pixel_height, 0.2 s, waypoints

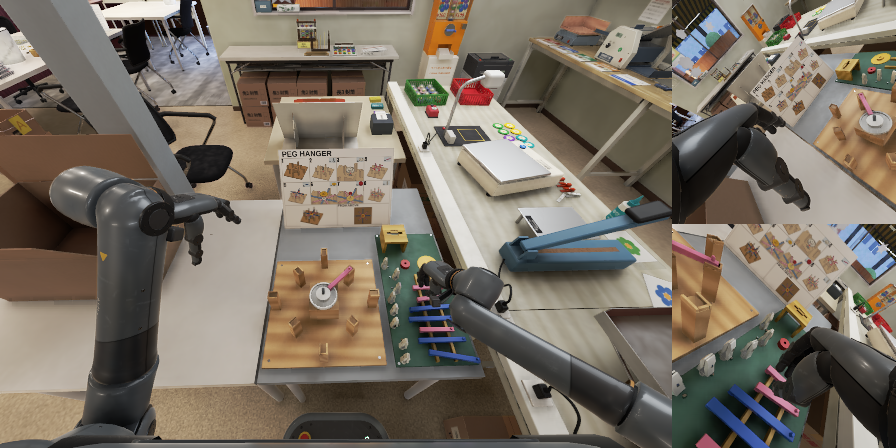R 266 681 350, 0 100 0, -20 0 98, 13, tips 17 32 123, 25 61 124, 6 61 124, -13 41 66. L -254 416 331, -1 100 -1, -33 -1 -94, 96, tips 17 13 122, 29 -106 123, 6 -107 125, -18 -107 121. Base. Head 0 49. Camera 759, 0 75 66, 100 0 0

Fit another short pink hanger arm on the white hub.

R432290058500501500501t500499500i500501500m500501500r500500501 L215236341501500500500 B500500500 E500497
